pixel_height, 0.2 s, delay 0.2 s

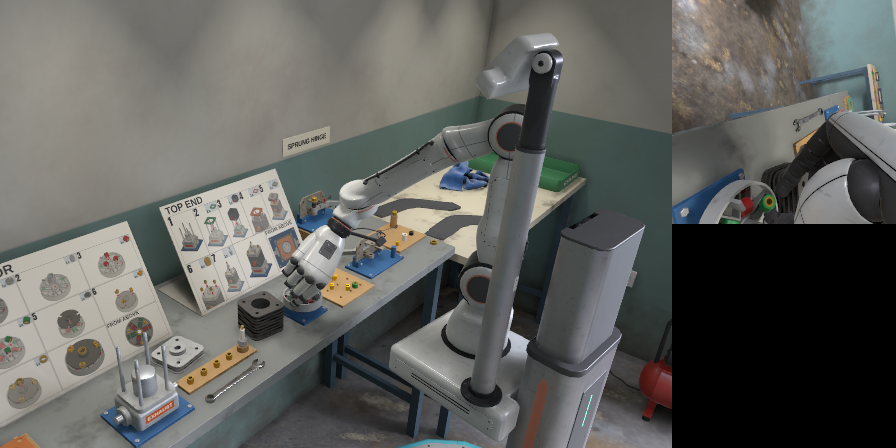R -57 798 1247, -49 83 26, -24 15 -96, 8, tips 21 46 176, 22 89 179, 9 62 99, -14 59 88, -31 57 79. Base. Camera 875, 2 43 90, 100 -5 0

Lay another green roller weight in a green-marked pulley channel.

R298292083499500500503t501497501i500500500m500499501r500500500l501500502 B500500500
